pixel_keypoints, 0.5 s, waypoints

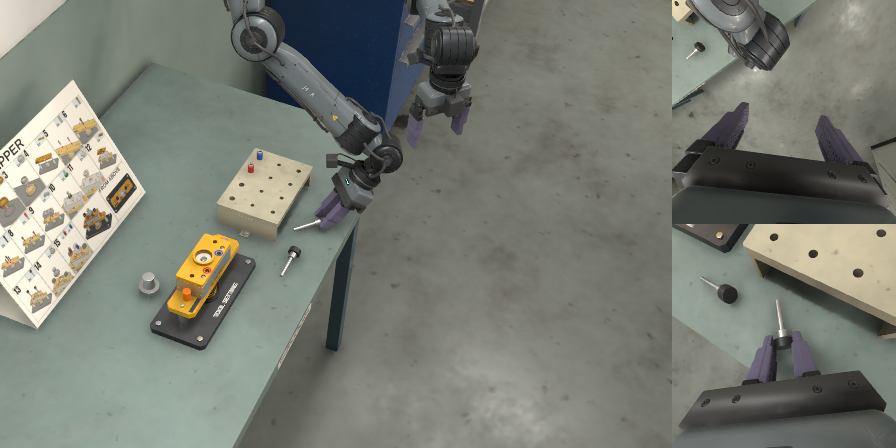R -25 -12 2023, -62 66 41, -32 -70 64, 25. L 198 -181 1832, -8 69 72, 88 -29 38, 94. Base. Camera 1461, 8 -69 -72

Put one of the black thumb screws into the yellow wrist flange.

R522419487489481491487471483 L608292500 B500500500
